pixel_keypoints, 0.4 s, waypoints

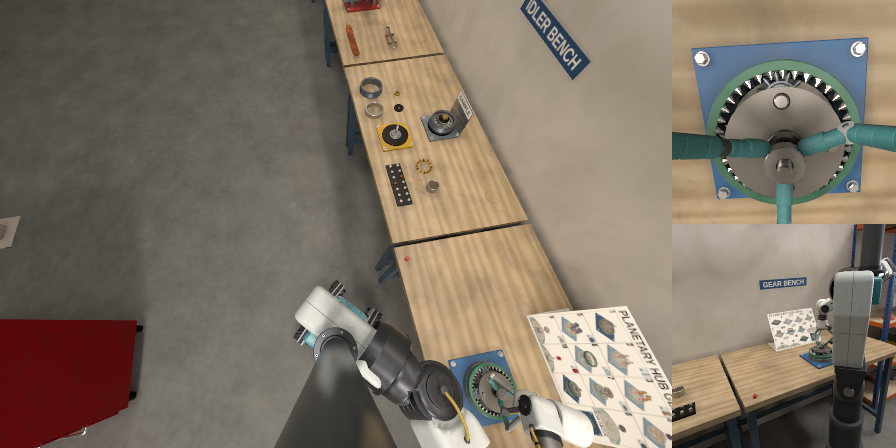R 572 600 889, 0 36 93, 39 -86 33, 28, tips 0 -20 167, 18 10 167, -18 11 167. Base. Camera 1122, 0 -37 -93

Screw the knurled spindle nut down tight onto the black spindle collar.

R681764499654750508663748491t500509494i487495494m510492495 B500500500
